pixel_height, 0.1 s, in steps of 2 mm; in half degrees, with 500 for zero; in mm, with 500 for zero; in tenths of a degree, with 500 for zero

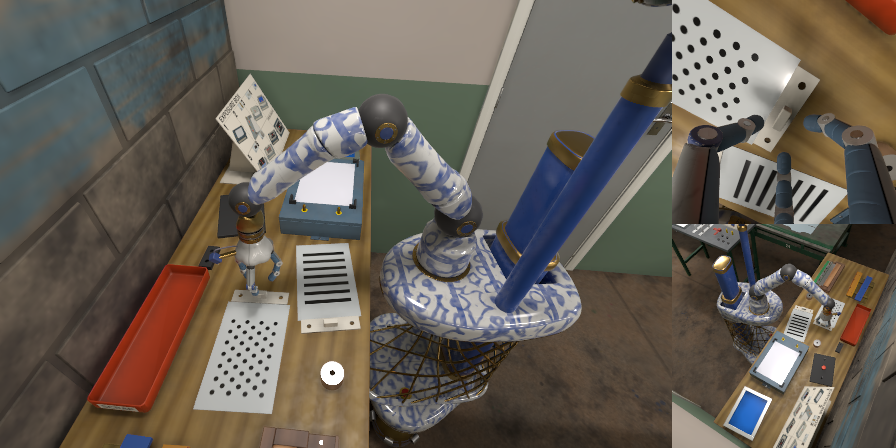R -179 708 533, 0 99 -11, 4 11 99, 52, tips 0 -34 147, 29 17 147, -29 17 147. Base. Camera 1612, 2 68 73, 100 -3 0

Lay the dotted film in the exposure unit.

R258282448500500500496t500503500i497498500m502498500 B500500500
